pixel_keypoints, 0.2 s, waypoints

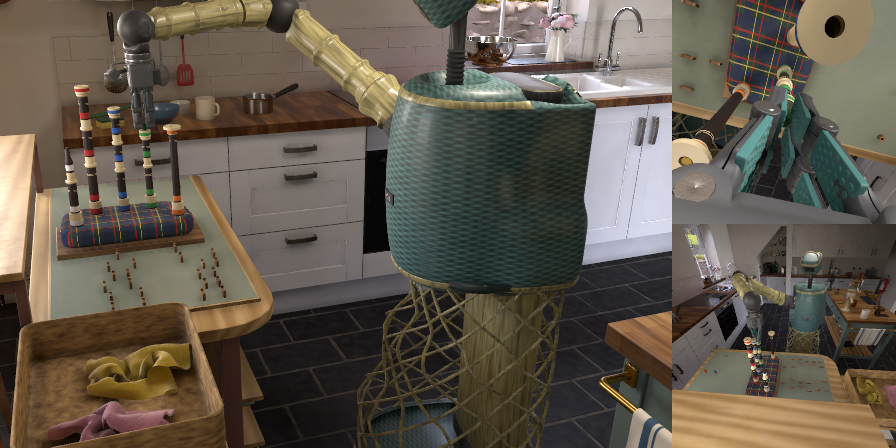R -490 -262 1843, -1 93 37, -33 -35 88, 8. Base. Camera 741, 1 -93 -36

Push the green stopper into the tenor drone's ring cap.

R304276500309348502308346498 B500500500
